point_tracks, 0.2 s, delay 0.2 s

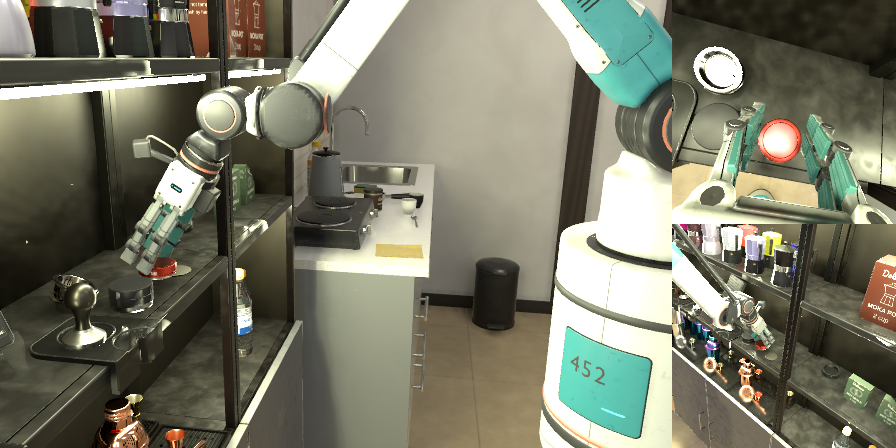R -289 40 947, -53 79 31, 16 -26 95, 57. Camera 350, 1 -96 -27
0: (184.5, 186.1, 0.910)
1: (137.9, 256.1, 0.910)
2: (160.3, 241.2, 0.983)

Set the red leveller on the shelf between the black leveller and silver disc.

0: (185.4, 199.0, 0.914)
1: (137.0, 269.5, 0.909)
2: (162.2, 251.9, 0.992)
